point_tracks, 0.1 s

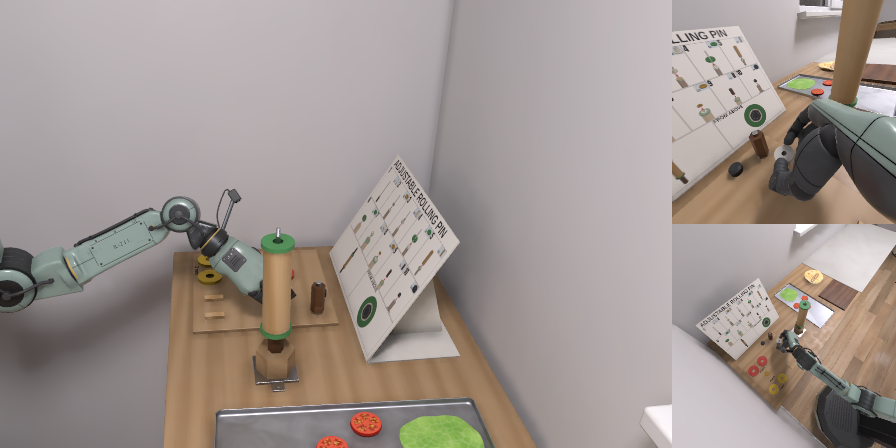R -107 136 1405, 51 52 68, 55 42 -73, 14, tips 23 32 130, 23 78 131, 8 53 81, -13 49 72. Camera 1643, 6 -89 -46
0: (248.8, 260.9, 1.323)
1: (279.5, 284.7, 1.417)
2: (287.7, 292.7, 1.393)
3: (0.023, 0.032, 0.130)
4: (0.023, 0.078, 0.131)
5: (0.008, 0.053, 0.081)
6: (-0.013, 0.049, 0.072)

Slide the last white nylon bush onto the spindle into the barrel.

0: (247.9, 242.4, 1.298)
1: (281.3, 269.7, 1.387)
2: (286.1, 274.3, 1.372)
3: (0.023, 0.038, 0.127)
4: (0.024, 0.071, 0.128)
5: (0.008, 0.052, 0.078)
6: (-0.013, 0.050, 0.070)
